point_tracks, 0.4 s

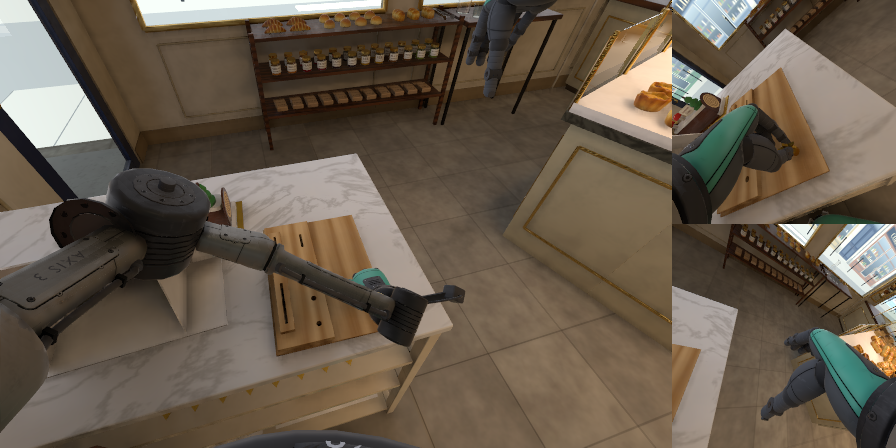R 222 -232 464, 0 67 74, 12 -73 67, 96, tips 15 -12 123, 21 106 124, 4 106 125, -13 107 122, -28 104 102. L 75 166 641, -1 62 78, 27 76 -59, 0, tips 15 -39 123, 16 -54 125, 7 -44 71, -10 -40 63, -21 -39 57. Base. Camera 626, 0 -68 -74
0: (515.5, -31.5, 0.375)
1: (489.5, 86.9, 0.425)
2: (473.9, 56.3, 0.503)
3: (0.015, -0.012, 0.123)
4: (0.021, 0.106, 0.124)
5: (0.004, 0.106, 0.125)
6: (-0.013, 0.107, 0.122)
7: (-0.028, 0.104, 0.102)
10: (378.0, 274.1, 0.547)
11: (372.5, 306.3, 0.635)
12: (369.2, 297.7, 0.647)
13: (0.015, -0.039, 0.123)
14: (0.016, -0.054, 0.125)
15: (0.007, -0.044, 0.071)
16: (-0.010, -0.040, 0.063)
17: (-0.021, -0.039, 0.057)
base: (0.000, 0.000, 0.000)

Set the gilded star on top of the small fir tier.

0: (515.5, -31.6, 0.375)
1: (489.4, 86.8, 0.425)
2: (473.8, 56.2, 0.503)
10: (370.6, 245.1, 0.504)
11: (365.8, 284.0, 0.592)
12: (362.4, 275.1, 0.604)
13: (0.017, -0.051, 0.120)
14: (0.018, -0.044, 0.121)
15: (0.007, -0.044, 0.067)
16: (-0.010, -0.040, 0.059)
17: (-0.021, -0.040, 0.053)
